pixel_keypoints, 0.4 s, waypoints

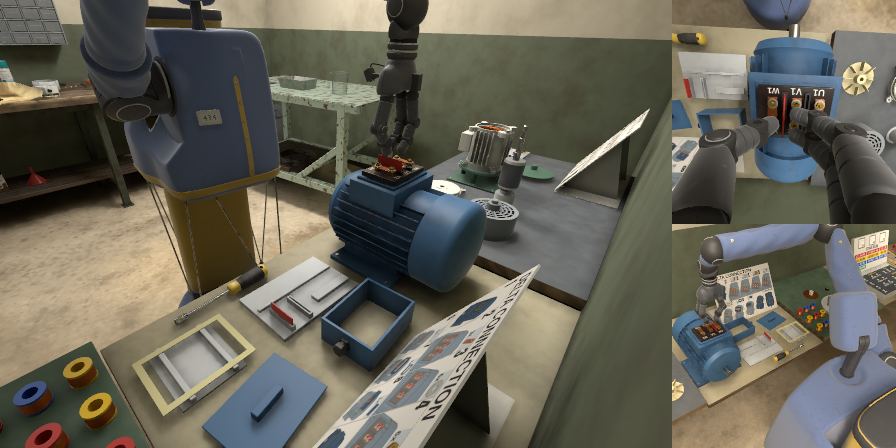R 127 -178 752, -2 86 51, 69 -36 63, 13, tips 0 -18 177, 15 17 178, -15 17 178. Camera 534, 2 -86 -51

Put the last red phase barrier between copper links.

R558288475546378473557373480t500500500i500500500m500500500
